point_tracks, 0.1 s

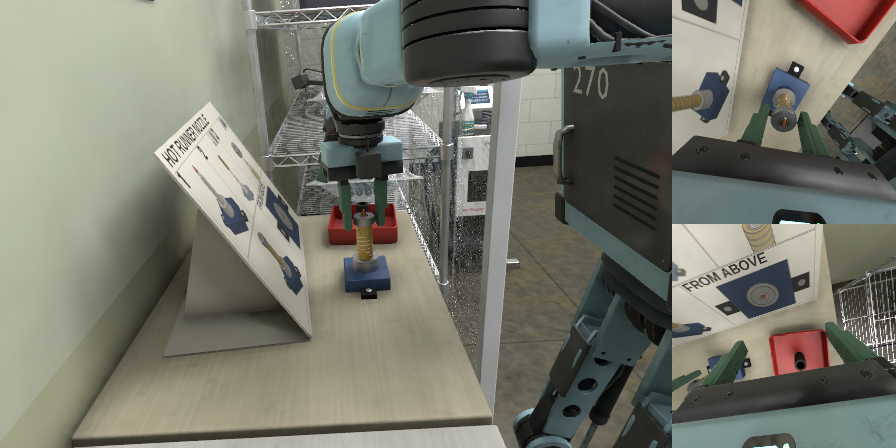R -23 -107 875, -29 89 36, -1 -38 93, 110. L 43 -7 723, 6 92 38, 97 -14 19, 41. Base. Camera 375, -6 -92 -38
0: (341.7, 102.0, 0.832)
1: (322.4, 175.1, 0.815)
2: (323.2, 156.7, 0.935)
10: (360.0, 141.0, 0.678)
11: (381.7, 215.7, 0.728)
12: (343.6, 221.0, 0.717)
base: (0.000, 0.000, 0.000)

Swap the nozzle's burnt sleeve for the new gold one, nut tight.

10: (360.1, 141.3, 0.677)
11: (377.1, 213.3, 0.740)
12: (347.6, 224.1, 0.705)
